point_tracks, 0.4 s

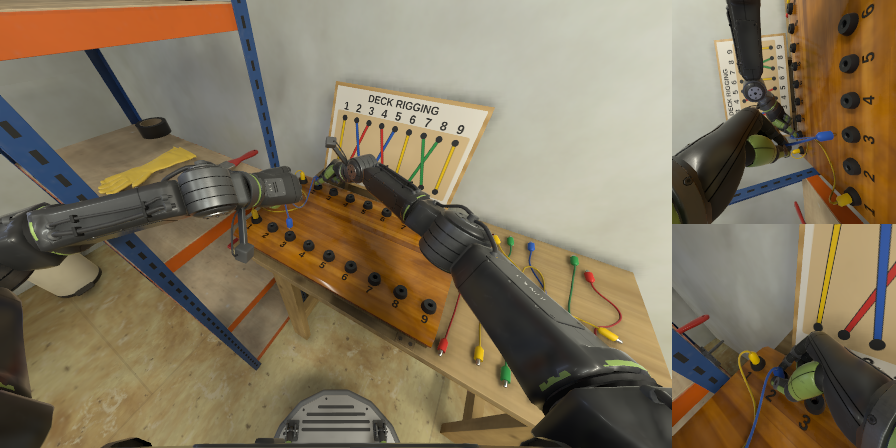R -56 -147 763, -70 39 59, 21 -68 70, 4, tips 19 34 124, 16 60 125, 7 45 62, -10 43 56, -22 42 51. L -126 -61 537, -24 -3 97, -94 24 -23, 0, tips 11 -46 124, 17 -52 126, 6 -46 63, -10 -43 56, -22 -42 51. Base. Head 0 46. Camera 526, 0 -69 -72
0: (344.1, 160.0, 0.692)
1: (317.6, 181.7, 0.754)
2: (319.4, 177.8, 0.771)
3: (0.019, 0.034, 0.124)
4: (0.016, 0.060, 0.125)
5: (0.007, 0.045, 0.062)
6: (-0.010, 0.043, 0.056)
7: (-0.022, 0.042, 0.051)
10: (283.0, 191.9, 0.421)
11: (278.1, 198.3, 0.535)
12: (286.5, 196.5, 0.539)
13: (0.011, -0.046, 0.124)
14: (0.017, -0.052, 0.126)
15: (0.006, -0.046, 0.063)
16: (-0.010, -0.043, 0.056)
17: (-0.022, -0.042, 0.051)
base: (0.000, 0.000, 0.000)
head: (-0.001, 0.800)

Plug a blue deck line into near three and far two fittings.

0: (346.2, 156.7, 0.683)
1: (318.6, 180.3, 0.740)
2: (321.5, 174.2, 0.767)
3: (0.016, 0.025, 0.124)
4: (0.016, 0.071, 0.125)
5: (0.007, 0.044, 0.066)
6: (-0.010, 0.042, 0.060)
7: (-0.021, 0.039, 0.054)
10: (282.5, 191.9, 0.420)
11: (277.8, 198.2, 0.534)
12: (286.1, 196.4, 0.539)
13: (0.020, -0.086, 0.102)
14: (0.025, -0.015, 0.101)
15: (0.007, -0.045, 0.063)
16: (-0.010, -0.044, 0.056)
17: (-0.021, -0.041, 0.052)
